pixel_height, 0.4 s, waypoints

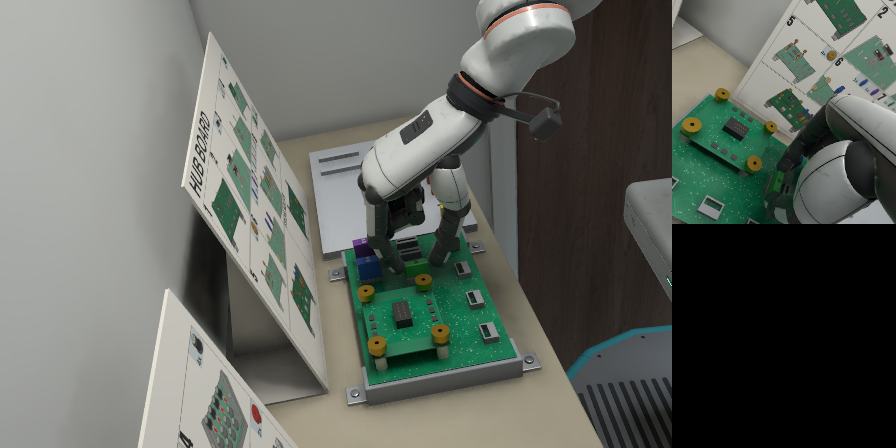R 14 507 639, -3 100 0, -100 -3 -8, 14, tips 21 42 176, 22 92 179, 9 64 89, -14 61 80, -31 59 72. Camera 561, -10 57 82, 99 17 0

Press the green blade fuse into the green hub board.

R418245069499499499508t500494500i500505499m500498510r500497508l501498507
